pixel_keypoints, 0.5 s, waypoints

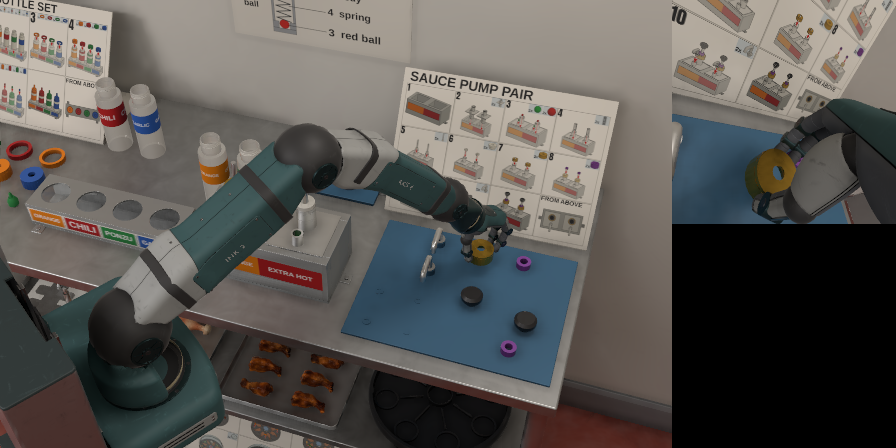R 280 47 1751, 3 70 71, 82 -42 38, 43, tips 15 15 125, 21 74 125, 4 72 125. Base. Camera 1350, -3 -70 -71

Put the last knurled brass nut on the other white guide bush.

R603414467591495470609477468t500510499i499494499m500497499 B500500500
